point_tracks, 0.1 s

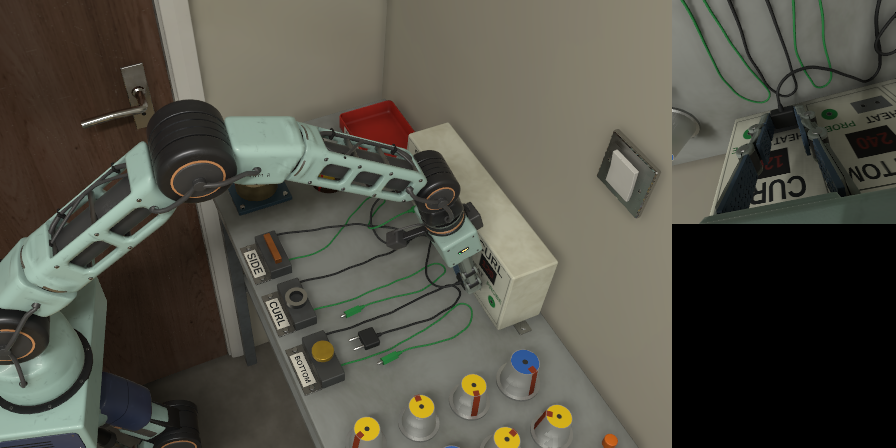R 219 84 1266, 31 51 80, -40 -70 60, 32. Camera 1083, 0 -65 -76
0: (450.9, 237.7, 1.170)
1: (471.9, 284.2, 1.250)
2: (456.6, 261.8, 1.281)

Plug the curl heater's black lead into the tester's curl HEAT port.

0: (449.6, 238.3, 1.169)
1: (473.0, 288.1, 1.245)
2: (453.3, 259.1, 1.285)
